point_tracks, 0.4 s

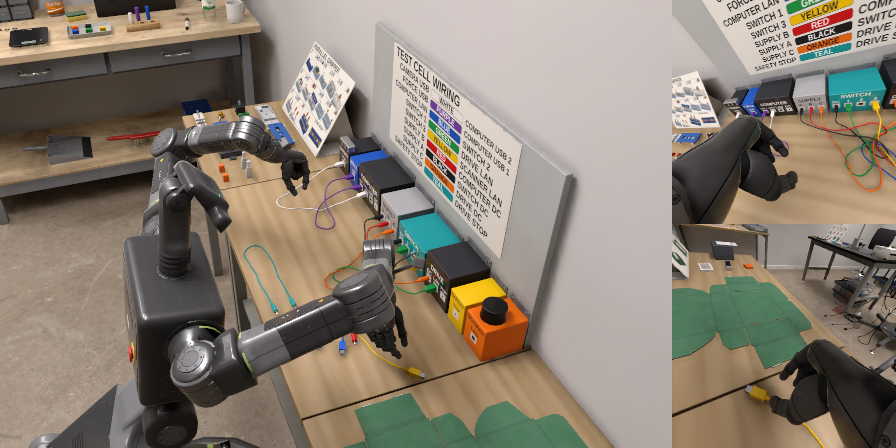R 148 284 1483, 41 83 38, -42 54 -73, 14, tips 15 26 125, 15 67 126, 6 43 74, -10 40 66, -22 39 60. L -97 -96 1719, 20 87 44, -63 46 -62, 12, tips 14 -28 124, 15 -66 126, 7 -43 74, -10 -40 66, -21 -39 59. Base. Camera 1183, 0 -81 -59
0: (379.5, 305.8, 1.438)
1: (402.1, 341.8, 1.495)
2: (397.1, 351.7, 1.471)
3: (0.015, 0.026, 0.125)
4: (0.015, 0.067, 0.126)
5: (0.006, 0.043, 0.074)
6: (-0.010, 0.040, 0.066)
7: (-0.022, 0.039, 0.060)
10: (288.1, 145.3, 1.666)
11: (294.5, 189.7, 1.709)
12: (302.5, 184.5, 1.729)
13: (0.014, -0.028, 0.124)
14: (0.015, -0.066, 0.126)
15: (0.007, -0.043, 0.074)
16: (-0.010, -0.040, 0.066)
17: (-0.021, -0.039, 0.059)
base: (0.000, 0.000, 0.000)

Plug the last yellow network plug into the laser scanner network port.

0: (381.2, 305.6, 1.440)
1: (403.9, 342.4, 1.495)
2: (398.4, 351.9, 1.471)
3: (0.015, 0.027, 0.125)
5: (0.006, 0.043, 0.073)
7: (-0.021, 0.039, 0.059)
10: (288.1, 145.3, 1.665)
11: (294.5, 189.6, 1.709)
12: (302.5, 184.6, 1.728)
13: (0.015, -0.028, 0.124)
14: (0.015, -0.066, 0.125)
17: (-0.021, -0.039, 0.060)
